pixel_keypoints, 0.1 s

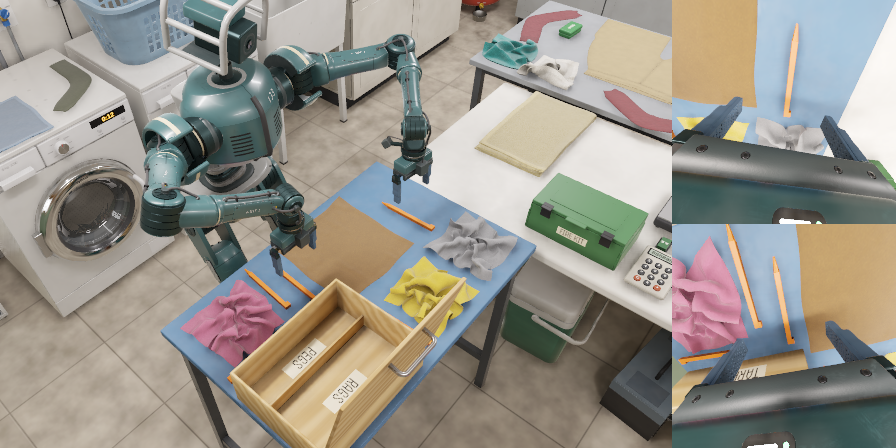R -104 87 1527, 4 69 72, 67 -55 49, 110. L 219 -101 1697, 6 73 68, 74 -49 46, 110. Base. Camera 2084, -4 -70 -72

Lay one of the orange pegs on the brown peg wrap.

R455501500 L576394501587426504560460501 B500500500
